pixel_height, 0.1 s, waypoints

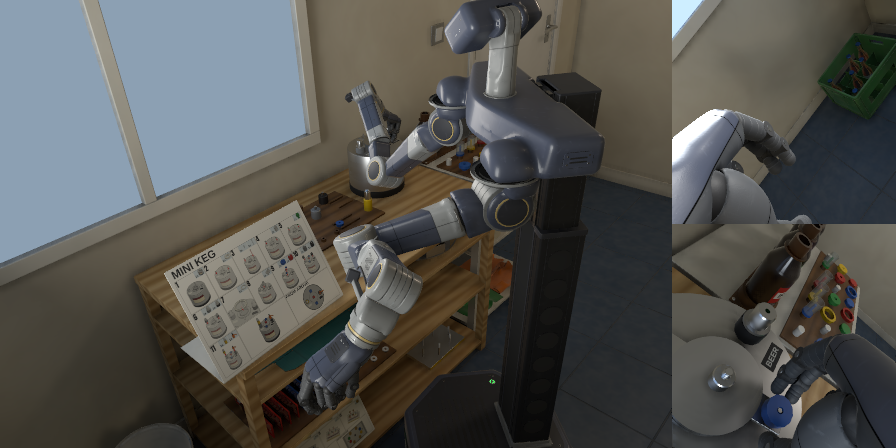R 115 776 1821, -1 100 -1, 72 1 70, 32, tips 15 23 124, 24 70 125, 6 70 125, -10 40 58, -22 41 52. L -66 721 621, 0 100 0, 93 0 37, 45, tips 15 -17 124, 24 -76 126, 7 -77 125, -10 -40 66, -21 -39 60. Base. Camera 979, -4 52 85, 100 8 0

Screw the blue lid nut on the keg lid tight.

R385139203501445500501t500500501i500501500m500500500r500500504l501499505 L332397257500500500501t500500500i500500500r500500499l500500500 B500500499
